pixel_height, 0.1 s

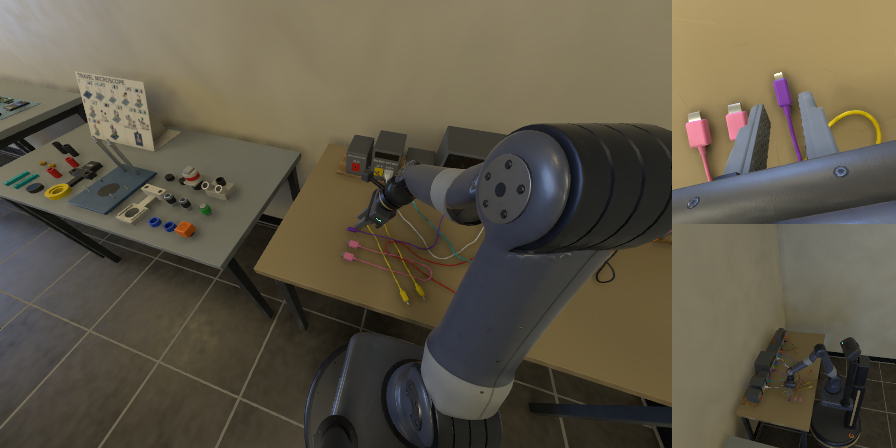R 75 536 426, -47 87 15, 31 0 95, 27. Base. Camera 593, 0 79 61, 100 0 0

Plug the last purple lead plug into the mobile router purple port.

R354224036500502500500 B500500500
